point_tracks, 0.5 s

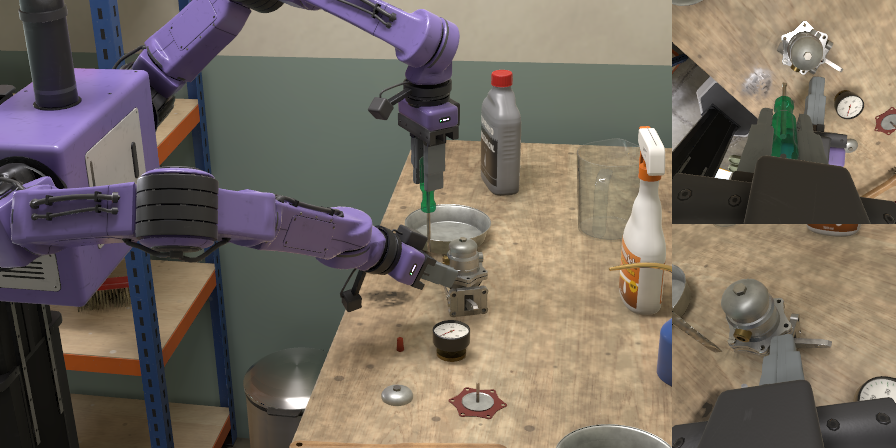R 165 78 1684, 75 28 60, 50 35 -79, 0. L 137 -68 1667, 4 90 43, 43 37 -82, 23. Camera 878, -4 -90 -43
0: (387.4, 253.5, 1.612)
1: (441.2, 272.3, 1.692)
2: (448.9, 277.5, 1.676)
10: (426.6, 100.7, 1.615)
11: (434.4, 182.0, 1.650)
12: (420.0, 172.3, 1.685)

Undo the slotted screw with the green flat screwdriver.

0: (387.3, 253.3, 1.611)
1: (441.1, 272.2, 1.691)
2: (448.8, 277.4, 1.675)
10: (436.8, 105.4, 1.636)
11: (438.4, 183.4, 1.679)
12: (435.5, 178.3, 1.697)
